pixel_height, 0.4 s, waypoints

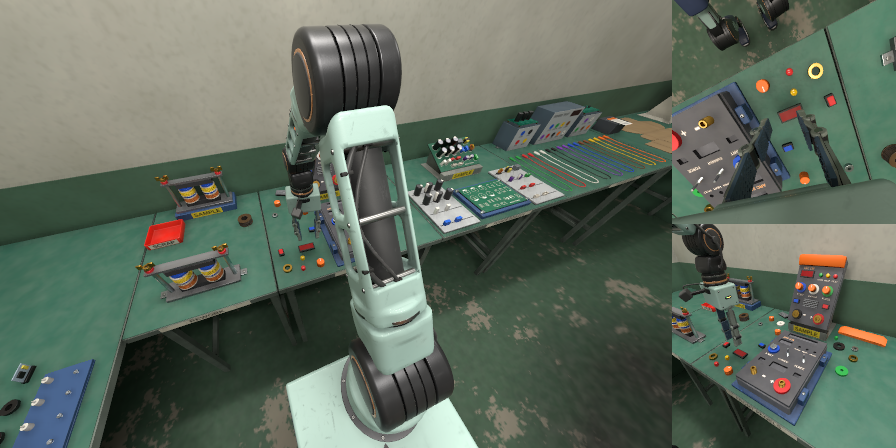R -96 574 510, 0 100 0, -98 0 -18, 46. Base. Camera 681, 0 72 69, 100 0 0

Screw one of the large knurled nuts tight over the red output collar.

R285256068499454500500
